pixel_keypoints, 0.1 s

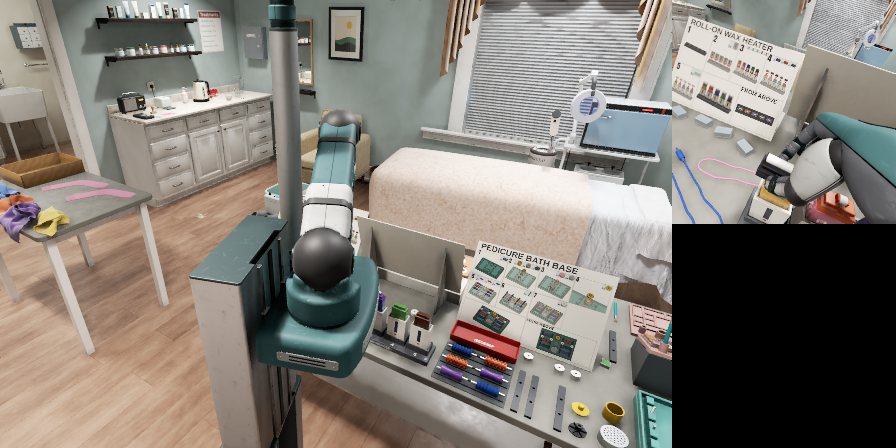R -9 169 1336, -36 69 63, 57 -37 73, 9, tips 16 31 124, 16 64 125, 6 45 62. Base. Camera 958, 1 -89 -46

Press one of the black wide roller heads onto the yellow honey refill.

R511539500496575502499571497t502523491i503477491m500500500 B500500500
